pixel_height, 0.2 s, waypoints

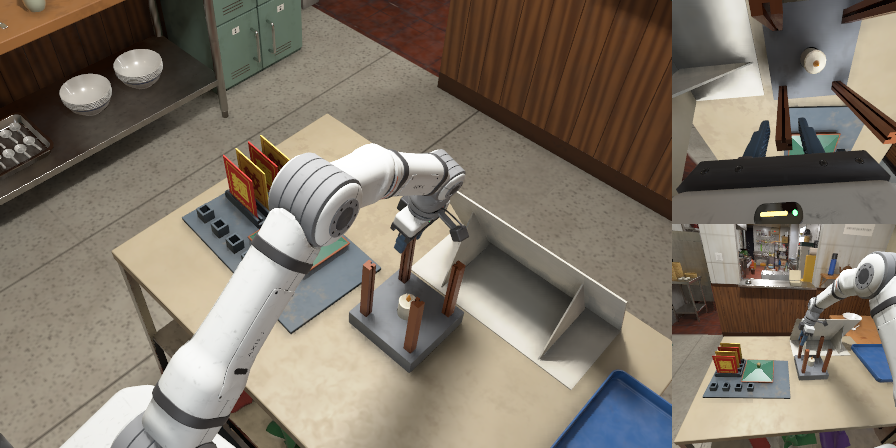R 154 1037 854, -14 98 15, -71 0 -71, 40. Base. Camera 1207, 1 76 65, 100 -1 0

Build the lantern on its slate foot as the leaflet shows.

R407239170 B500500500
